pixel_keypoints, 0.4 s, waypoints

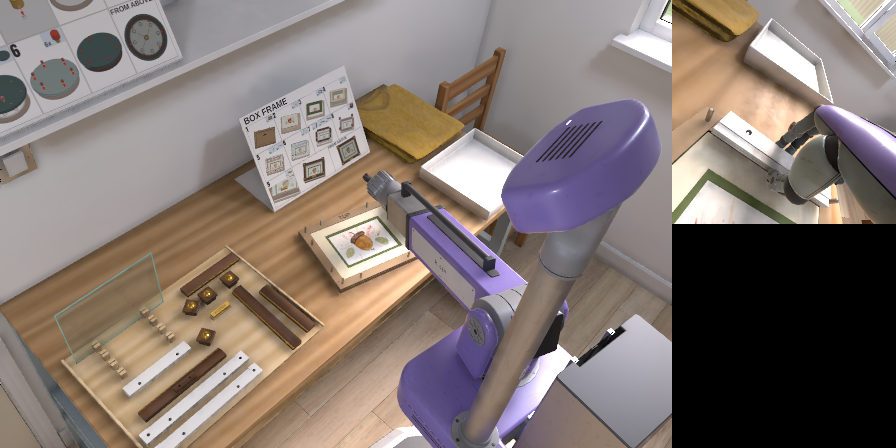R 198 -15 1869, -6 66 75, 86 -35 37, 25, tips 15 27 122, 24 67 123, 6 67 122, -8 29 64, -17 31 57. Base. Camera 1390, 6 -68 -73

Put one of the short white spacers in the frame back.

R572452504561497506570492503t501517495i498489498m500493498r500500499l500500501 B500500500
